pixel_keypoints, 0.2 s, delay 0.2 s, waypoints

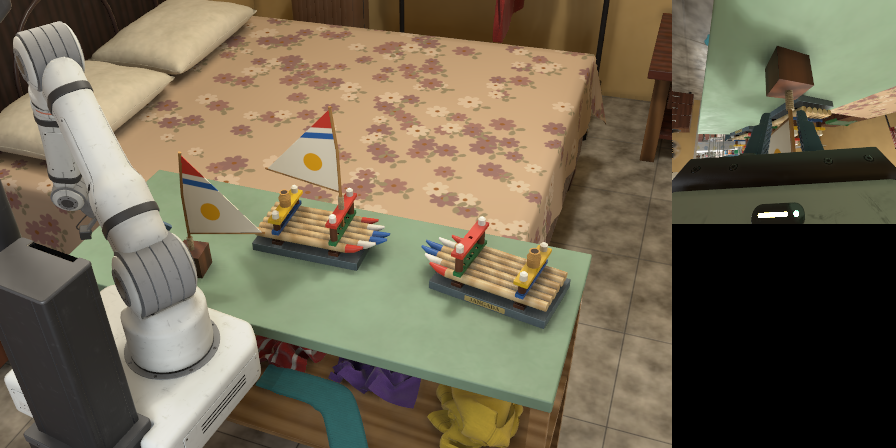R -371 19 1751, 75 40 52, -24 -58 78, 31. Camera 1154, -6 -80 -59

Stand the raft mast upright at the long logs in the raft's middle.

R283480506333523506331503506
